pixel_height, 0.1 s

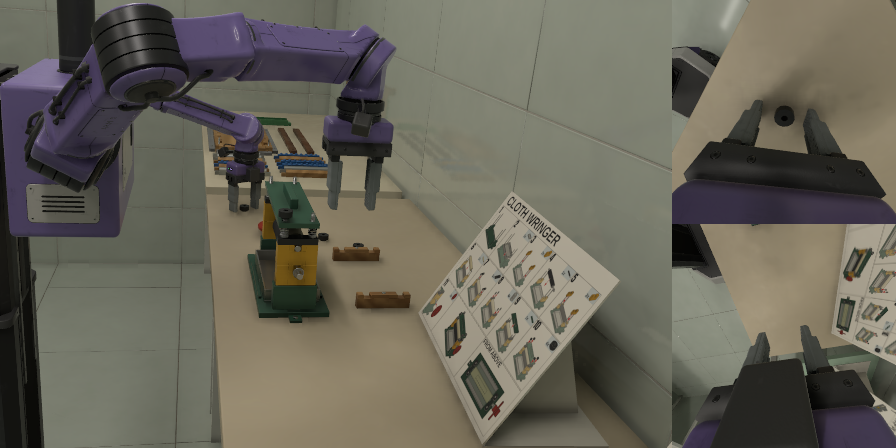R 49 303 1014, 0 100 0, 98 0 19, 46. L -204 589 1840, 0 100 0, 76 0 65, 59. Base. Camera 605, 3 32 95, 100 -8 0

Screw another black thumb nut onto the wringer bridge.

R351199302500500500500 L243204015500500500500 B500500500
